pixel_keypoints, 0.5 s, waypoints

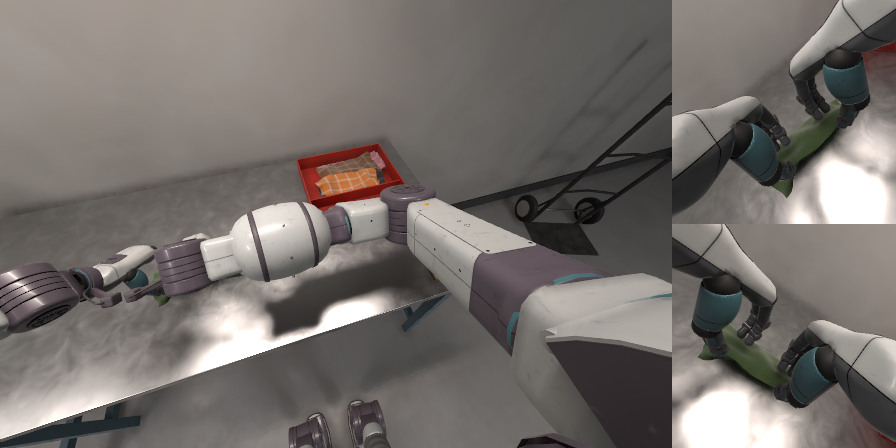R -342 124 643, -8 60 80, -42 -75 52, 23, tips 21 36 153, 30 80 155, 6 80 155. L -449 147 628, 8 57 82, 2 82 -58, 30, tips 21 -33 153, 30 -83 155, 6 -83 155. Base. Head -14 54. Camera 674, 0 -58 -81

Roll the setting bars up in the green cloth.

R358527508377573504375550511t501497500i500504500m500503500 L291547504323594500330563507t500503500i500498500m500497500 B500500500 E501500
